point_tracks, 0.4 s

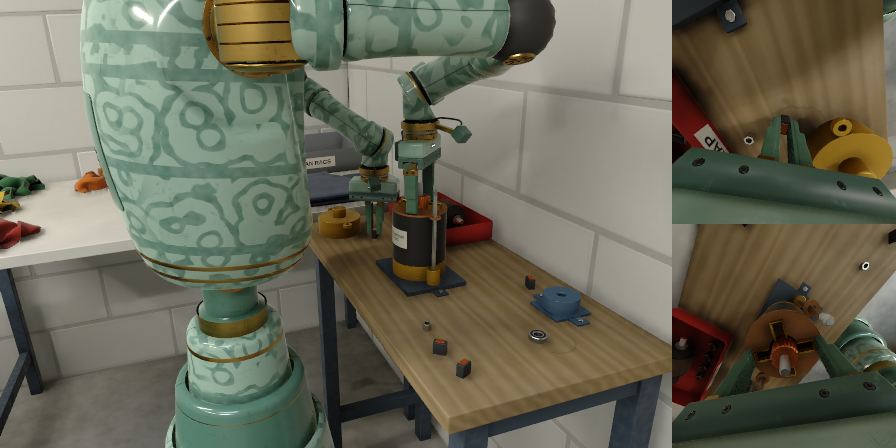R 161 -46 998, 5 94 33, -46 31 -83, 81. L 93 10 1243, 3 94 34, -96 -7 28, 11. Base. Camera 1243, -4 -94 -34
0: (419.3, 136.8, 0.959)
1: (427.4, 192.2, 1.040)
2: (410.2, 206.7, 0.956)
10: (373.4, 178.4, 1.202)
11: (367.5, 226.7, 1.247)
12: (380.1, 227.6, 1.238)
base: (0.000, 0.000, 0.000)

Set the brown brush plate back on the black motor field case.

0: (419.5, 138.2, 0.959)
1: (428.5, 192.3, 1.046)
2: (409.3, 209.1, 0.952)
10: (373.5, 178.5, 1.202)
11: (369.8, 226.9, 1.246)
12: (378.0, 227.5, 1.240)
